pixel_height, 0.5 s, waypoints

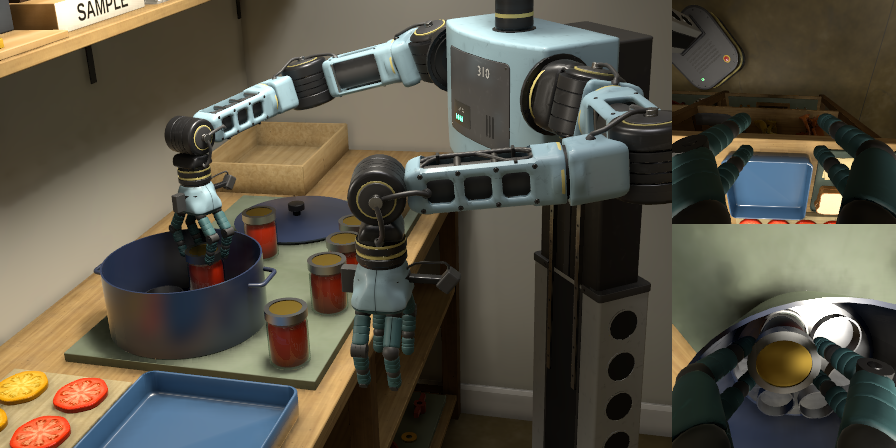R -287 655 1560, 0 100 -2, 76 -1 -65, 51, tips 20 -33 130, 19 34 131, -19 35 131, -19 -34 131. L 27 567 975, 0 100 0, -27 0 -96, 64, tips 19 40 131, 19 -40 131, -19 -40 131, -19 40 131. Base. Camera 777, -2 37 93, 100 6 0

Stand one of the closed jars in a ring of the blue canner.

R203250120500500500508t500496500i500504500m500503500r500496500 L386359209500500500499t500500500i500500500m500500500r500500500 B500500500
